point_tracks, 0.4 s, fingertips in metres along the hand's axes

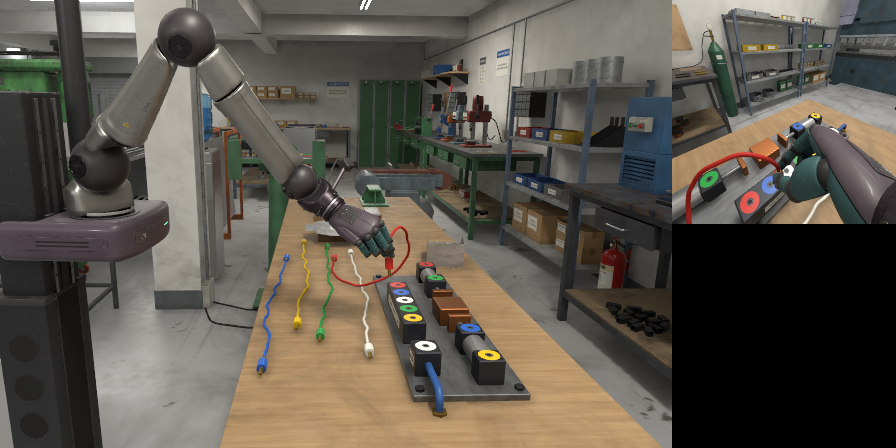R 107 59 1095, 54 72 44, 56 9 -83, 0, tips 15 35 124, 16 55 126, 6 45 66, -10 42 59, -22 41 53. Base. Camera 450, 1 -97 -22
0: (356.3, 209.6, 1.042)
1: (383.0, 250.5, 1.103)
2: (389.1, 251.7, 1.087)
3 thumb: (0.015, 0.035, 0.124)
4 index: (0.016, 0.055, 0.126)
5 middle: (0.006, 0.045, 0.066)
6 ring: (-0.010, 0.042, 0.059)
7 little: (-0.022, 0.041, 0.053)
base: (0.000, 0.000, 0.000)

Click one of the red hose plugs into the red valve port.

0: (357.5, 217.0, 1.080)
1: (392.6, 245.4, 1.145)
2: (397.2, 248.1, 1.127)
3 thumb: (0.015, 0.041, 0.122)
4 index: (0.017, 0.049, 0.124)
5 middle: (0.006, 0.045, 0.067)
7 little: (-0.021, 0.041, 0.054)
